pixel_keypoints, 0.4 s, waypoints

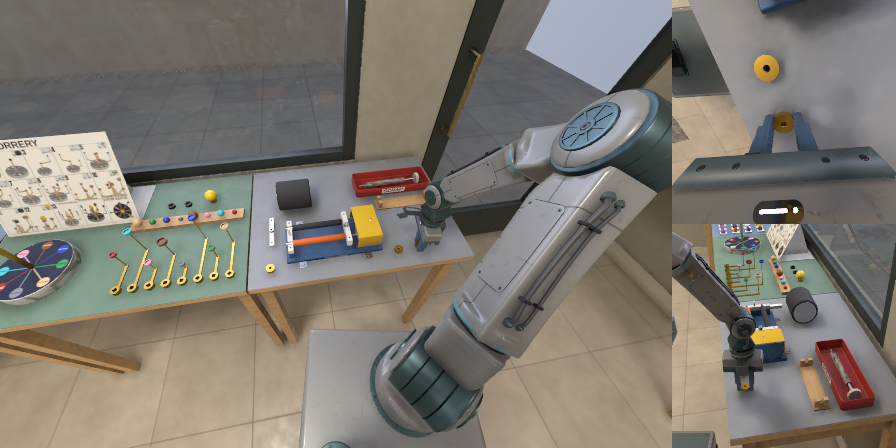R 270 64 806, 0 63 78, 0 -78 63, 26. Base. Camera 695, 0 -62 -79

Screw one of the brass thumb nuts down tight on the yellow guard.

R580470457572512474568505452 B500500500
